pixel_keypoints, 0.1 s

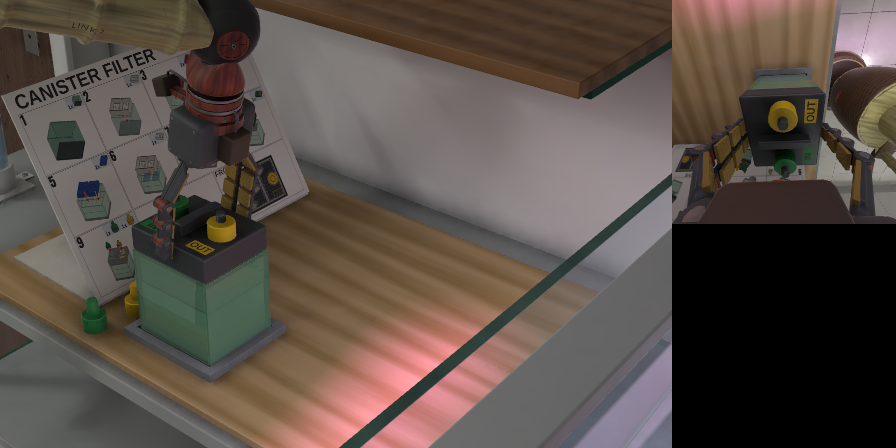R -164 8 1315, -15 78 60, -64 39 -67, 107. Base. Camera 1681, 0 -87 -50

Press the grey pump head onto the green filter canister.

R372383498399477496329534501 B500500500
